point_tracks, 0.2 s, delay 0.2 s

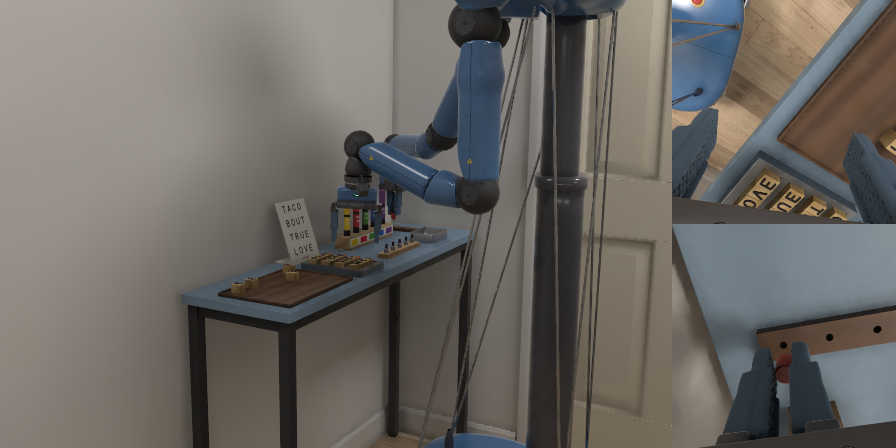R 197 -44 2760, 0 98 18, 86 9 -51, 14. L 48 31 2005, -4 98 21, -100 -5 6, 94. Base. Camera 531, 0 -98 -18
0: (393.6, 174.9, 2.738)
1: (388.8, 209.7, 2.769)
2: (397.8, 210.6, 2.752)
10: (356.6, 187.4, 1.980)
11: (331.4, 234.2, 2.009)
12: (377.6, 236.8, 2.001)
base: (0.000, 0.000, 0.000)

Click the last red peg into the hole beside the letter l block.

0: (401.8, 168.0, 2.683)
1: (398.6, 203.5, 2.713)
2: (403.4, 204.3, 2.700)
10: (356.7, 187.4, 1.980)
11: (331.4, 234.2, 2.008)
12: (377.7, 236.8, 2.001)
